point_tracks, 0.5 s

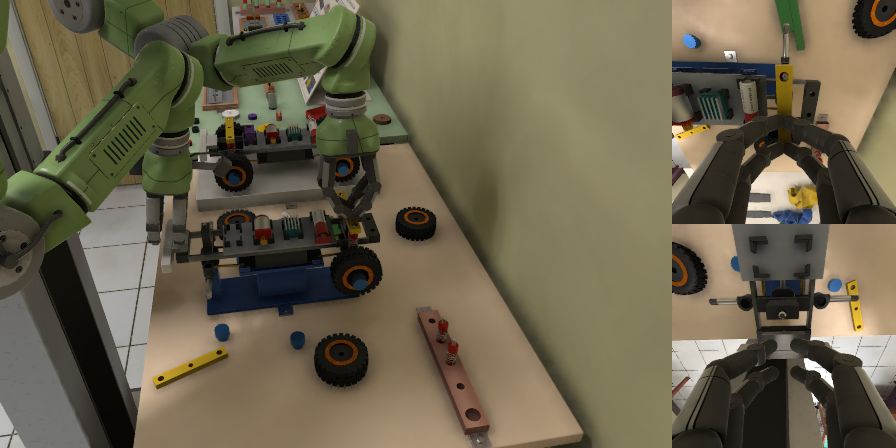R -263 12 879, -16 81 56, 16 58 -80, 13, tips 18 -14 146, 18 15 145, -18 15 147, -18 -15 146. L 22 -28 887, 5 90 44, 98 -12 13, 0, tips 18 4 146, 18 -7 146, -18 -5 147, -18 6 147. Base. Camera 670, 0 -81 -58
0: (166.9, 163.6, 0.812)
1: (168.3, 224.2, 0.892)
2: (166.8, 236.7, 0.866)
3: (0.018, -0.014, 0.146)
4: (0.018, 0.015, 0.145)
5: (-0.018, 0.015, 0.147)
6: (-0.018, -0.015, 0.146)
10: (346.0, 131.8, 0.834)
11: (355.0, 204.4, 0.888)
12: (342.7, 205.9, 0.886)
13: (0.018, 0.004, 0.146)
14: (0.018, -0.007, 0.146)
15: (-0.018, -0.005, 0.147)
16: (-0.018, 0.006, 0.147)
base: (0.000, 0.000, 0.000)

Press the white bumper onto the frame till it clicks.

0: (170.2, 171.5, 0.820)
1: (170.0, 233.6, 0.894)
2: (169.1, 241.1, 0.878)
3: (0.019, 0.005, 0.136)
4: (0.018, -0.014, 0.131)
5: (-0.018, -0.016, 0.130)
6: (-0.018, 0.016, 0.129)
10: (345.6, 137.8, 0.842)
11: (354.0, 209.8, 0.895)
12: (341.6, 211.1, 0.893)
13: (0.018, -0.001, 0.144)
14: (0.018, 0.002, 0.143)
15: (-0.018, 0.004, 0.143)
16: (-0.018, -0.004, 0.143)
